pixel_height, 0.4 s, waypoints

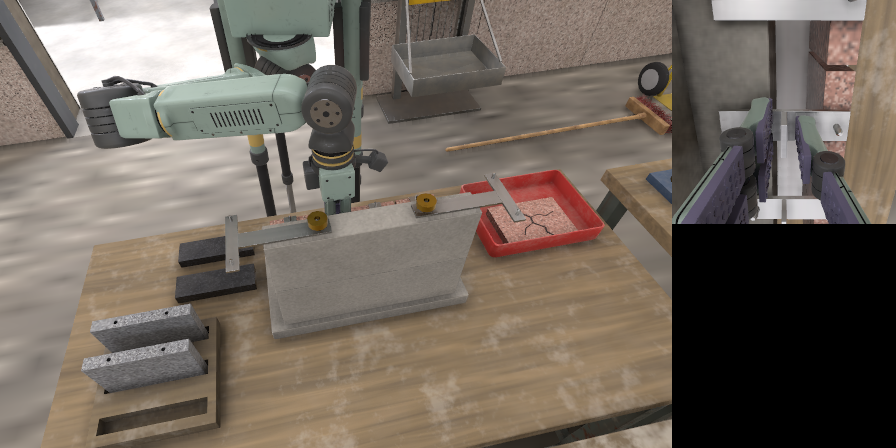R -19 544 485, 0 100 0, -18 0 98, 16. Base. Camera 711, -3 75 66, 100 4 0

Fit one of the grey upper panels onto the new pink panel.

R334210193500500500501 B500500500
